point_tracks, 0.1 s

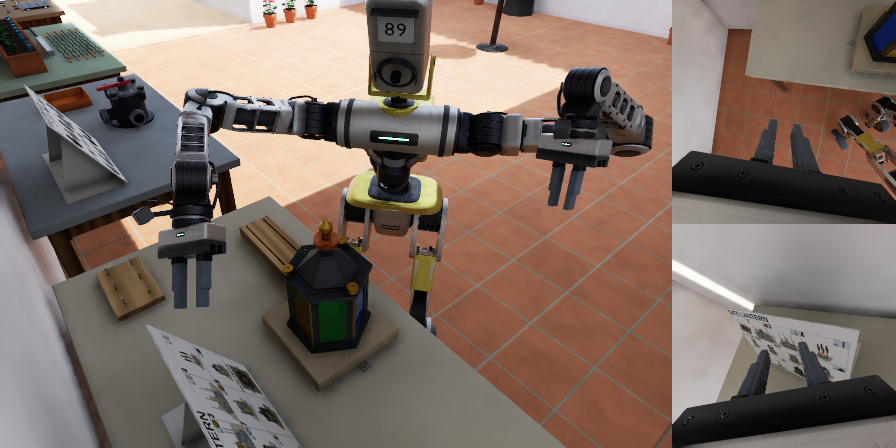R -236 125 722, 6 98 -19, -87 14 47, 40. L 424 -42 830, -7 96 27, -55 -26 79, 20. Base. Camera 873, -1 -79 -62
0: (190.7, 227.4, 0.744)
1: (203.9, 298.5, 0.708)
2: (177.5, 300.6, 0.736)
10: (574.4, 135.9, 0.798)
11: (550.4, 198.1, 0.846)
12: (570.9, 203.0, 0.814)
base: (0.000, 0.000, 0.000)

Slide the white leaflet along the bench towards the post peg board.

0: (171.4, 234.3, 0.770)
1: (191.7, 296.3, 0.718)
2: (163.3, 306.2, 0.737)
10: (574.4, 135.8, 0.798)
11: (550.4, 198.1, 0.846)
12: (570.9, 202.9, 0.814)
